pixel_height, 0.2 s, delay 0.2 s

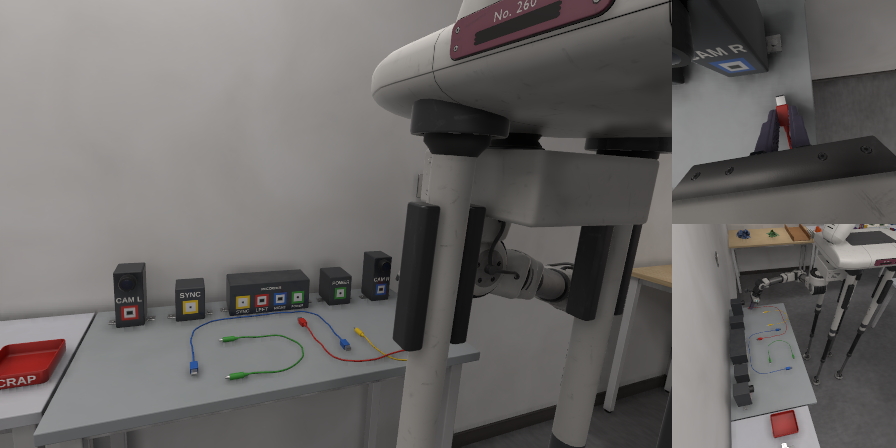R 246 439 1114, -20 90 38, 89 0 46, 15. Base. Camera 468, 1 18 98, 100 -6 0

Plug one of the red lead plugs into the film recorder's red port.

R390285079500501500485
